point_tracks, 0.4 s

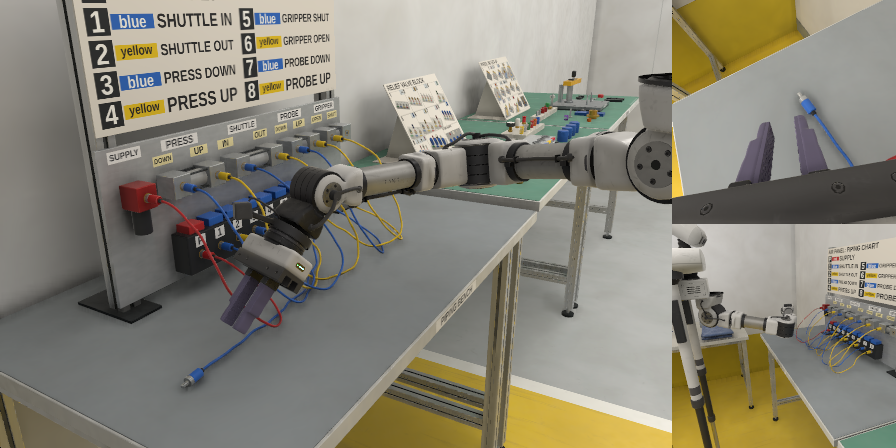R -141 136 820, -51 84 -21, -67 -23 71, 23. Base. Camera 488, -3 -94 -33
0: (280.2, 247.5, 0.845)
1: (243.9, 324.2, 0.805)
2: (227.5, 313.7, 0.835)
base: (0.000, 0.000, 0.000)

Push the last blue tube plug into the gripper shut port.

0: (260.7, 272.0, 0.832)
1: (232.9, 354.3, 0.784)
2: (211.6, 344.9, 0.808)
